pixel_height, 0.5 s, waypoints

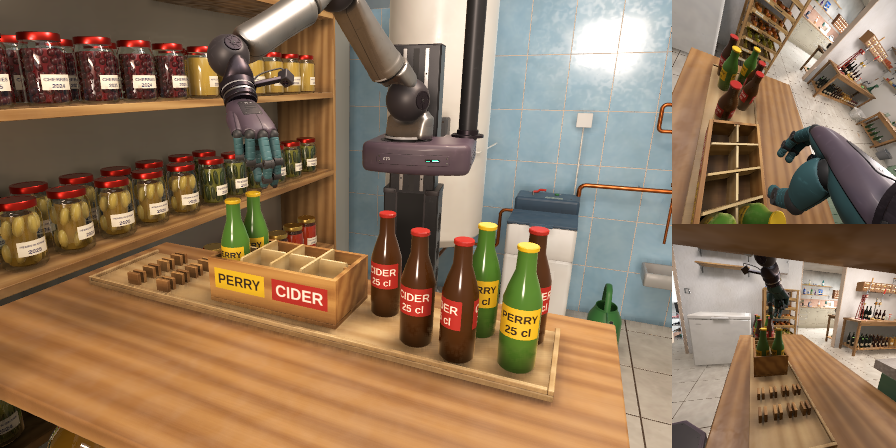R -129 163 842, 0 100 0, 48 0 -88, 40, tips 15 19 124, 24 74 125, 6 74 125, -10 40 65, -22 39 59. Camera 410, 0 28 96, 100 0 0

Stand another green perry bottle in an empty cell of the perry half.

R373186242500500500501t500499500i500500500m501500500r500500500l501500501
